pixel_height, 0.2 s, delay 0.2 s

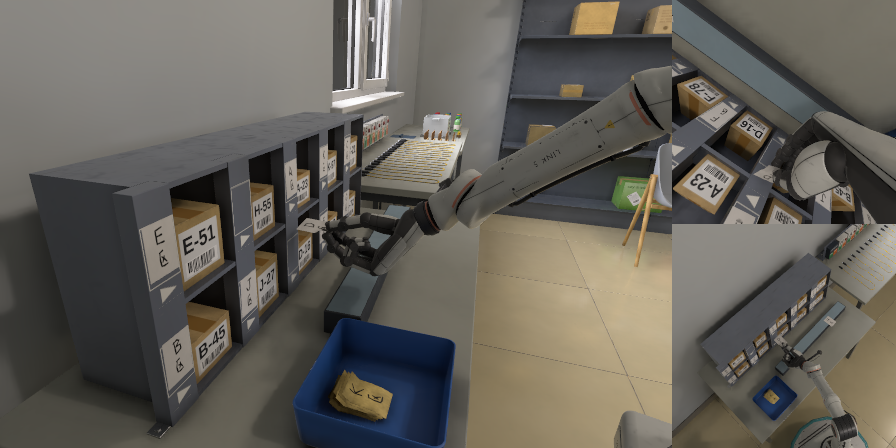R 0 323 790, -94 -8 34, -6 100 5, 0, tips 21 56 176, 34 74 178, 9 75 178, -14 57 91, -30 56 83. Base. Camera 485, 0 36 93, 100 -1 0

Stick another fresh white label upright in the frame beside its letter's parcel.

R336227173503500514500t500502501i500500500m500500500r500500500l500500500 B500500500
